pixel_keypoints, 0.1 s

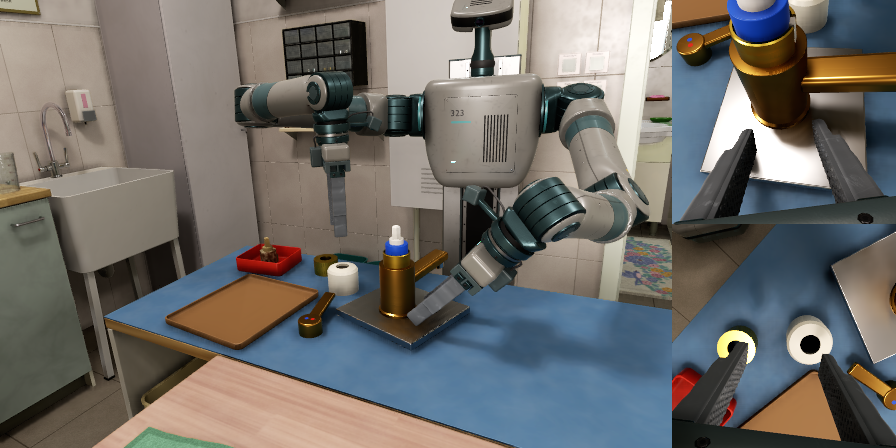R 5 1 922, 6 95 29, 11 29 -95, 71. L 150 140 765, -52 61 59, 56 -28 78, 57. Base. Camera 400, -6 -95 -30

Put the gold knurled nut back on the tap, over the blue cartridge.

R488435549486508544499527552 L636576508597619509577651504 B500500500
